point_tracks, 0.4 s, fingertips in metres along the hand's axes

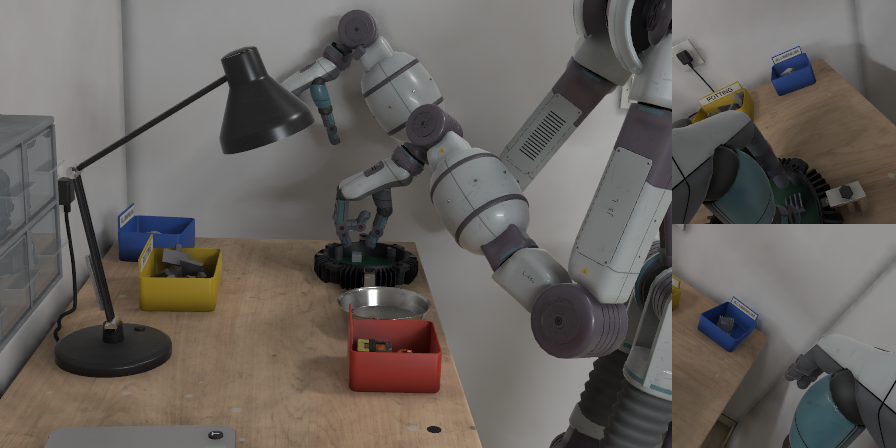R -75 -185 2020, -3 96 27, -100 -2 -2, 119, tips 21 -14 152, 30 130 154, 6 130 155. L 43 27 1811, -7 92 39, 99 1 17, 12, tips 21 -36 153, 23 -81 155, 8 -54 93. Base. Camera 567, 3 -96 -27
0: (300.4, 78.0, 1.988)
1: (332.4, 136.0, 2.021)
2: (266.3, 134.3, 2.019)
3 thumb: (0.021, -0.014, 0.152)
4 index: (0.030, 0.130, 0.154)
5 middle: (0.006, 0.130, 0.155)
10: (363.3, 177.9, 1.764)
11: (366.1, 237.4, 1.814)
12: (349.7, 237.3, 1.808)
13 thumb: (0.021, -0.036, 0.153)
14 index: (0.023, -0.081, 0.155)
15 middle: (0.008, -0.054, 0.093)
base: (0.000, 0.000, 0.000)

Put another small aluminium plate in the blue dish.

0: (300.4, 77.9, 1.988)
1: (332.4, 135.9, 2.021)
2: (266.4, 134.3, 2.019)
10: (363.2, 190.1, 1.770)
11: (365.7, 249.0, 1.820)
12: (349.4, 249.0, 1.814)
13 thumb: (0.021, -0.035, 0.153)
14 index: (0.024, -0.080, 0.155)
15 middle: (0.008, -0.055, 0.093)
